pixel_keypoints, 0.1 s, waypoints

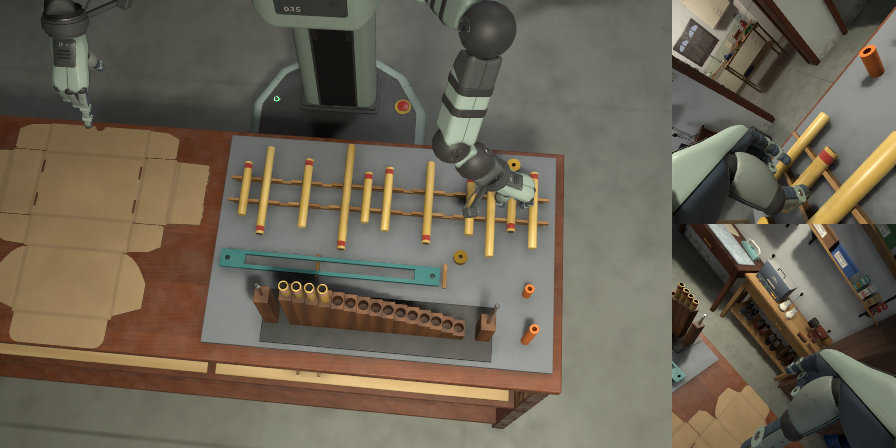R -374 -199 1291, 5 33 94, -10 94 -32, 60, tips 13 -11 103, 13 88 104, 5 37 63, -9 34 56. L 358 -39 1692, 6 33 94, -99 -8 9, 18, tips 12 -18 104, 12 -60 106, 5 -36 63, -8 -34 55. Base. Camera 1664, -5 -33 -94

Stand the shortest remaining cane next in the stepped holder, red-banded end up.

R231245500263273499253338500t500500500i501501500m500500500r500500500 L684439503663471503685473502t500500500i500500500m500500500r500500499 B500500500
